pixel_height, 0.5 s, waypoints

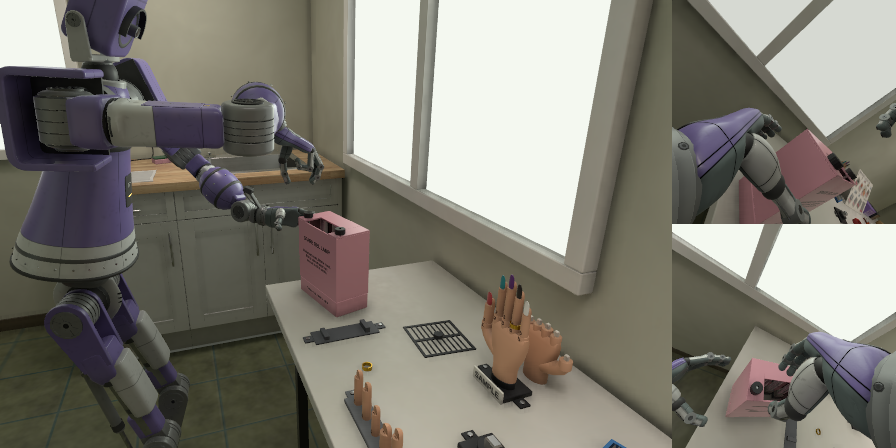R -94 277 1148, 0 100 0, 99 0 16, 48, tips 15 15 124, 24 78 125, 6 78 125, -10 40 65. L -102 434 1237, 47 9 -88, -88 0 -47, 96, tips 15 19 119, 21 -113 120, 4 -113 121, -12 -114 117. Base. Camera 607, 0 33 94, 100 0 0

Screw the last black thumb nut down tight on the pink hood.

R298175337500494500501t500500500i500499500m500499500r500500500 L298220183500500500500t500501500i500500500m500500500 B500500500
